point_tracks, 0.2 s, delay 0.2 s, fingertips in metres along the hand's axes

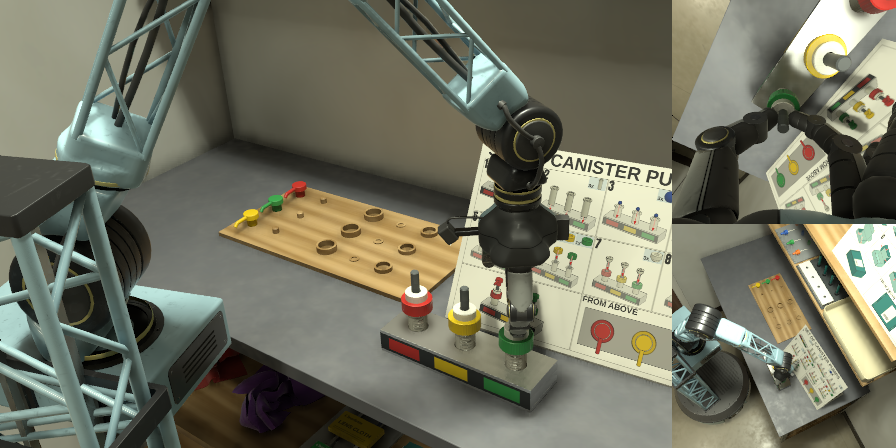R 250 125 1108, 10 87 48, 10 -49 86, 10, tips 0 -19 175, 30 124 157, 0 15 175, -30 122 159. Camera 1637, -10 -87 -48
0: (516.3, 238.5, 1.051)
1: (516.8, 319.6, 1.095)
2: (514.7, 306.6, 1.122)
3 thumb: (0.000, -0.019, 0.175)
4 index: (0.030, 0.124, 0.157)
5 middle: (0.000, 0.015, 0.175)
6 ring: (-0.030, 0.122, 0.159)

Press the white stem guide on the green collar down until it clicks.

0: (516.2, 238.6, 1.050)
1: (517.3, 326.1, 1.082)
2: (513.4, 301.0, 1.133)
3 thumb: (0.000, -0.029, 0.177)
4 index: (0.030, 0.125, 0.157)
5 middle: (0.000, 0.034, 0.182)
6 ring: (-0.030, 0.126, 0.156)
